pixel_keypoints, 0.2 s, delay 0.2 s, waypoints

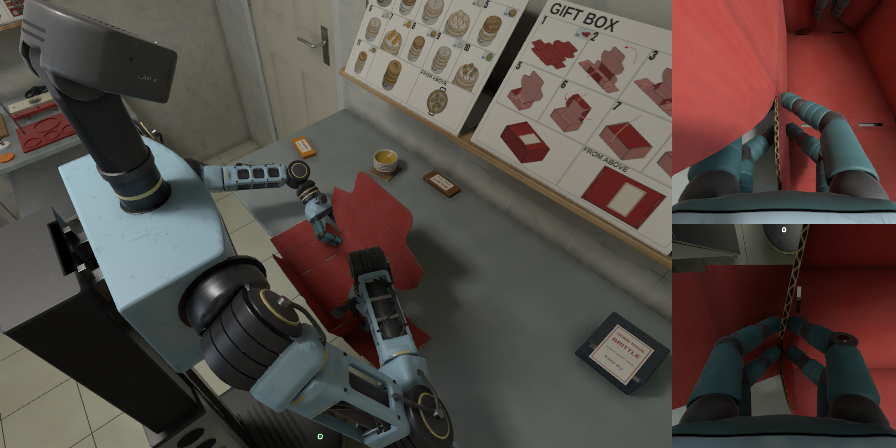R 76 228 944, 6 66 75, -57 -59 57, 3, tips 18 -9 131, 19 11 131, -19 10 131, -19 -11 131. L 7 44 1106, 54 84 -9, -82 49 -30, 0, tips 19 2 130, 19 -11 131, -19 -6 130, -19 8 130. Base. Camera 1703, -6 -66 -75

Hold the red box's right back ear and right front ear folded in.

R530600500532643502528635498t500505500i500495500m500495500r500505500 L479472502497528501505521504t500485492i500526486m500521488r500479488 B500500500
